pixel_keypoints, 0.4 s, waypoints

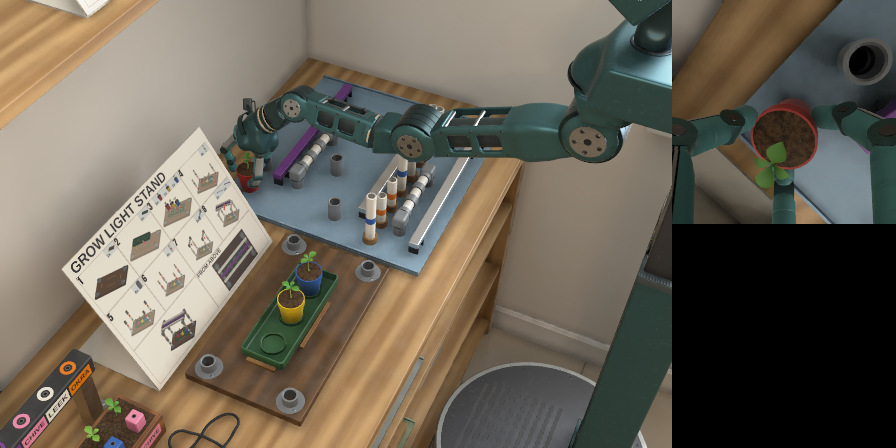R -196 -117 1896, -24 65 72, 95 32 2, 48, tips 0 -33 152, 29 17 152, -27 15 152. Base. Camera 1327, 0 -70 -71

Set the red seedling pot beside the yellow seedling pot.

R418309443398369445421378446t500506499i492495498m509495497 B500500500
